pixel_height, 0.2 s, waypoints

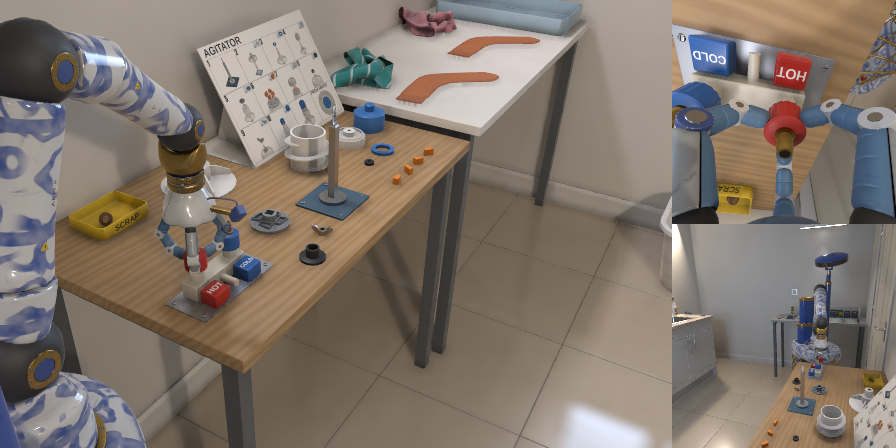R -229 678 961, 0 100 1, -76 1 -65, 33, tips 0 -24 132, 22 13 132, -20 12 132. Base. Camera 751, 1 53 85, 100 -2 0

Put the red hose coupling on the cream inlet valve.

R195260071500555500485t500510494i481492489m517490489 B500500500
